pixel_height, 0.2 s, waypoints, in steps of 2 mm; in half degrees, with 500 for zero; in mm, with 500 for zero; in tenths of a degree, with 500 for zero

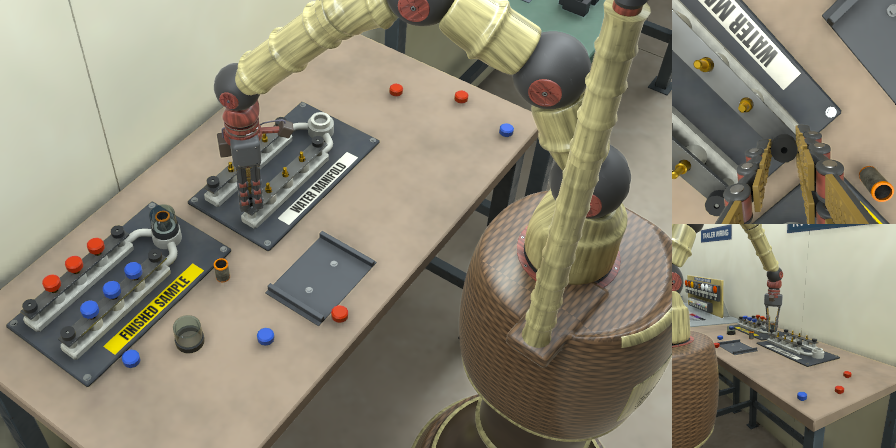R -175 1326 1225, 0 100 0, 21 0 -98, 24. Base. Camera 2297, 0 76 66, 100 0 0

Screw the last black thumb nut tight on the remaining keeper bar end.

R249198480500517500476 B500500500
